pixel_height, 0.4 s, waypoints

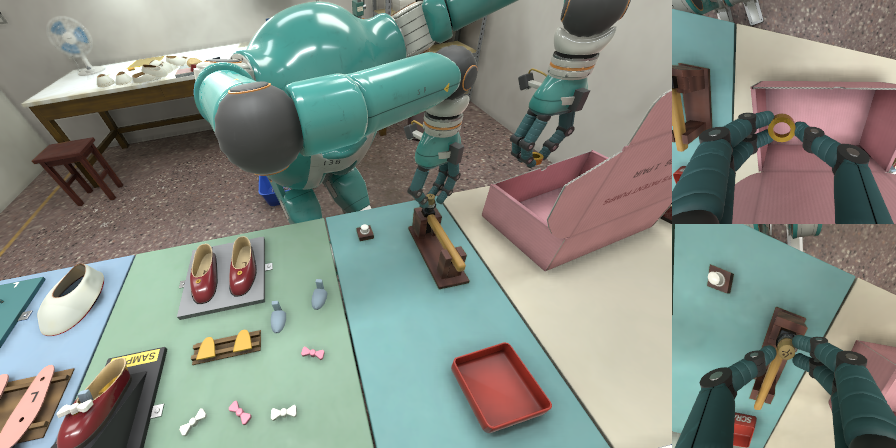R 149 396 473, -1 100 0, 83 1 55, 17, tips 0 -17 145, 12 17 147, -12 17 147. L 351 341 510, 1 100 0, 95 0 30, 20, tips 0 18 145, 12 -19 146, -12 -18 146. Base. Camera 507, -7 69 72, 99 10 0

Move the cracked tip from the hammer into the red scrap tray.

R429196112500500500490t500507498i500495498m500495498 L535154166500500500484t500482493i500516494m500513495 B500500500
